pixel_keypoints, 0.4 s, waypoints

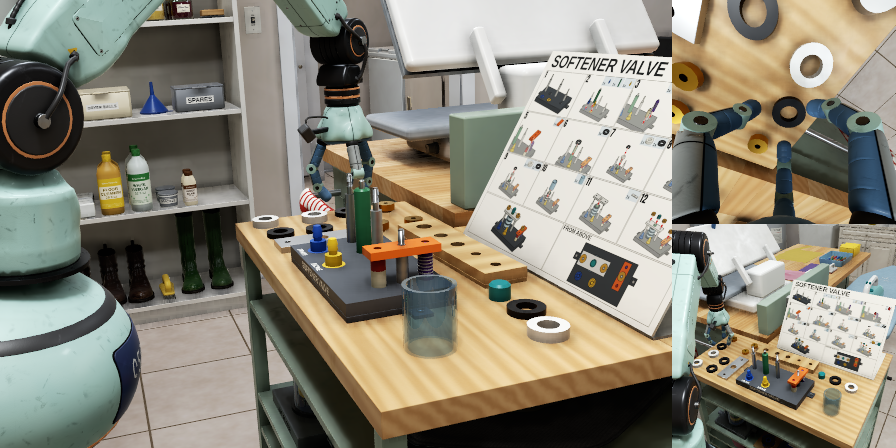R 19 -53 1323, 5 96 26, -30 -23 92, 55, tips 0 -36 147, 31 17 147, -31 18 146. Base. Camera 340, -5 -96 -26

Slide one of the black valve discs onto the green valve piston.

R506351506515462509502449505i500500500m500500500 B500500500
